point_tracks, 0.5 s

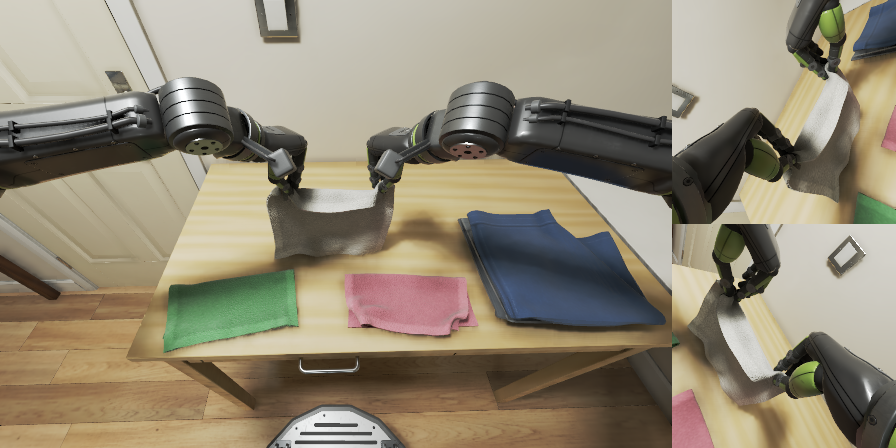R 83 -76 511, -1 53 85, -54 -71 45, 0, tips 16 37 125, 22 52 126, 2 49 126, -13 47 122, -28 49 109. L -81 -77 511, 0 54 84, -57 69 -44, 0, tips 16 -32 123, 21 -47 124, 6 -47 126, -13 -47 121, -28 -49 109. Base. Head 0 49. Camera 1347, 0 -66 -75
0: (391.4, 128.7, 0.410)
1: (383.2, 185.6, 0.507)
2: (376.6, 178.5, 0.516)
3: (0.016, 0.037, 0.125)
4: (0.022, 0.052, 0.126)
5: (0.002, 0.049, 0.126)
6: (-0.013, 0.047, 0.122)
7: (-0.028, 0.049, 0.109)
10: (280.7, 127.7, 0.409)
11: (287.7, 184.8, 0.506)
12: (294.6, 178.0, 0.515)
13: (0.016, -0.032, 0.123)
14: (0.021, -0.047, 0.124)
15: (0.006, -0.047, 0.126)
16: (-0.013, -0.047, 0.121)
17: (-0.028, -0.049, 0.109)
base: (0.000, 0.000, 0.000)
head: (0.001, 0.852)

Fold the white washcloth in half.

0: (383.1, 132.8, 0.481)
1: (377.6, 184.7, 0.573)
2: (371.8, 178.8, 0.583)
3: (0.020, 0.076, 0.105)
4: (0.018, 0.028, 0.114)
5: (0.005, 0.039, 0.120)
7: (-0.027, 0.049, 0.109)
10: (288.5, 131.7, 0.480)
11: (293.1, 183.8, 0.572)
12: (299.2, 178.1, 0.582)
13: (0.020, -0.064, 0.108)
14: (0.018, -0.028, 0.115)
15: (0.005, -0.036, 0.119)
16: (-0.013, -0.048, 0.122)
head: (0.000, 0.852)
